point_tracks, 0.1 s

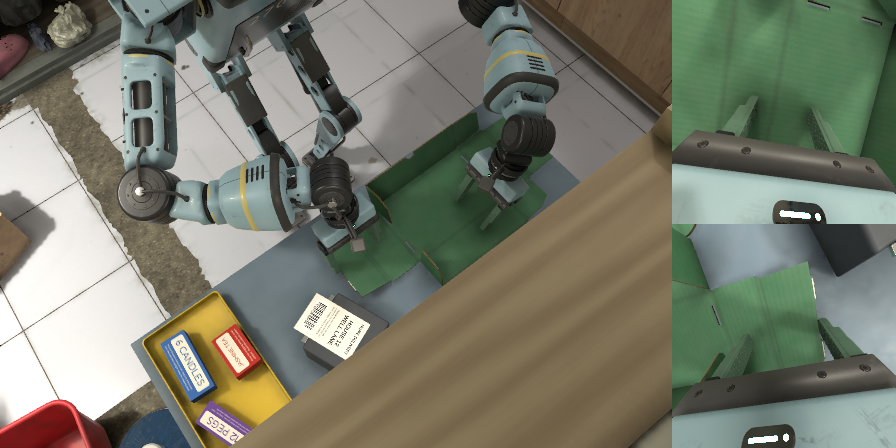R 39 54 1181, 23 58 78, -80 56 -18, 91. L 276 -29 1222, -29 60 74, -58 -73 36, 69. Base. Camera 1914, -6 -41 -91
0: (341.3, 214.2, 1.088)
1: (377.6, 234.5, 1.192)
2: (331.9, 267.3, 1.171)
10: (502.0, 168.5, 1.133)
11: (457.7, 192.8, 1.238)
12: (487.2, 224.6, 1.206)
base: (0.000, 0.000, 0.000)

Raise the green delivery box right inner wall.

0: (351.4, 206.7, 1.072)
1: (387.2, 228.2, 1.176)
2: (339.9, 258.8, 1.160)
10: (500.2, 171.4, 1.142)
11: (456.2, 194.4, 1.248)
12: (485.4, 226.6, 1.216)
